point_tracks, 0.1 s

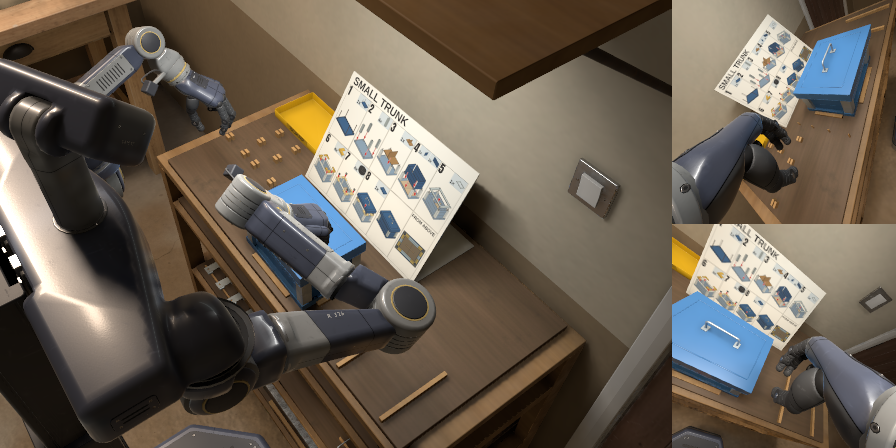R -59 40 1247, -1 63 78, 85 -41 34, 24, tips 15 27 124, 24 66 125, 6 66 125, -10 41 66, -21 38 59. L -284 -222 1512, 0 66 75, -100 -6 5, 34, tips 15 -22 124, 24 -72 126, 6 -71 125, -10 -40 66, -22 -39 60. Base. Camera 1222, 0 -65 -76
0: (301.4, 202.4, 1.154)
1: (293.4, 249.0, 1.240)
2: (313.5, 239.3, 1.254)
3: (0.015, 0.027, 0.124)
4: (0.024, 0.066, 0.125)
5: (0.006, 0.066, 0.125)
6: (-0.010, 0.041, 0.066)
7: (-0.021, 0.038, 0.059)
10: (202.8, 83.1, 1.421)
11: (199.0, 125.4, 1.513)
12: (222.5, 126.6, 1.510)
13: (0.015, -0.022, 0.124)
14: (0.024, -0.072, 0.126)
15: (0.006, -0.071, 0.125)
16: (-0.010, -0.040, 0.066)
17: (-0.022, -0.039, 0.060)
base: (0.000, 0.000, 0.000)

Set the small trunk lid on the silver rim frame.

0: (303.7, 217.4, 1.116)
1: (295.9, 265.7, 1.200)
2: (316.1, 254.8, 1.215)
7: (-0.021, 0.039, 0.059)
10: (202.9, 83.2, 1.421)
11: (199.1, 125.4, 1.513)
12: (222.7, 126.6, 1.510)
13: (0.016, -0.022, 0.124)
14: (0.024, -0.072, 0.125)
17: (-0.021, -0.039, 0.060)
